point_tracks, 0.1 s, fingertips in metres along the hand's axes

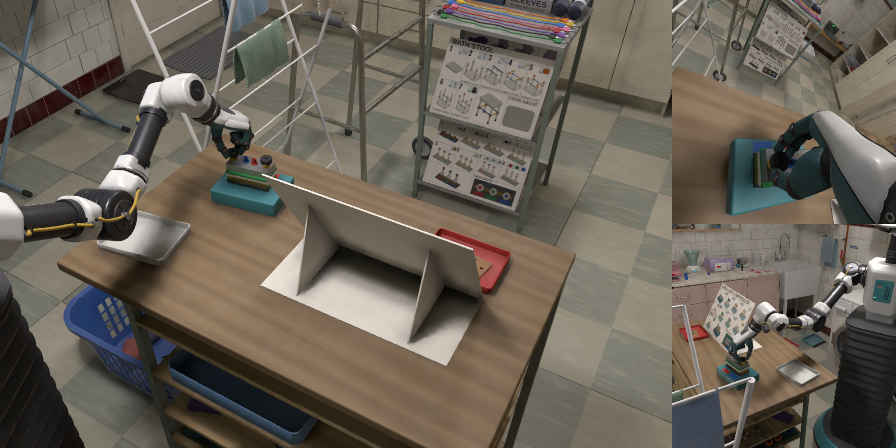R -243 -173 1535, -1 76 65, 77 -41 49, 19, tips 14 30 124, 24 64 125, 6 63 125, -10 40 59, -21 40 53. Base. Camera 993, -1 -76 -65
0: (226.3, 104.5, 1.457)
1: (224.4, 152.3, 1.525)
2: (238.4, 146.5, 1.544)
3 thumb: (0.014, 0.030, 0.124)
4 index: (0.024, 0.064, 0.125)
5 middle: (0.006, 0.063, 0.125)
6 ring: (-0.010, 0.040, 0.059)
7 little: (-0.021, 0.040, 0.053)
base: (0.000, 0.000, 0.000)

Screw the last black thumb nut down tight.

0: (225.8, 104.2, 1.457)
1: (226.3, 149.9, 1.532)
2: (236.7, 148.3, 1.537)
3 thumb: (0.015, 0.036, 0.123)
4 index: (0.024, 0.062, 0.124)
5 middle: (0.006, 0.060, 0.124)
6 ring: (-0.010, 0.041, 0.058)
7 little: (-0.021, 0.041, 0.052)
